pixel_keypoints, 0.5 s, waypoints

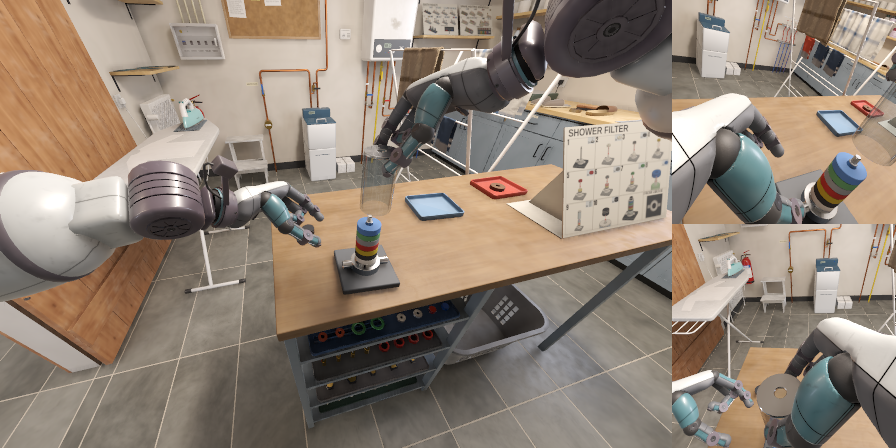R 82 -114 382, -57 69 45, -10 -60 79, 34, tips 21 20 153, 22 94 155, 9 56 79. L -44 5 476, 76 53 37, -3 60 -80, 39, tips 22 -17 153, 21 -99 154, 9 -54 93. Base. Camera 1286, 0 -80 -60

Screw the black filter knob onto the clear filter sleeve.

R593328548544428560539415525t501515498i502485498m500500500 L428452499476517494479489504t500500500i501500500m500500500 B500500500
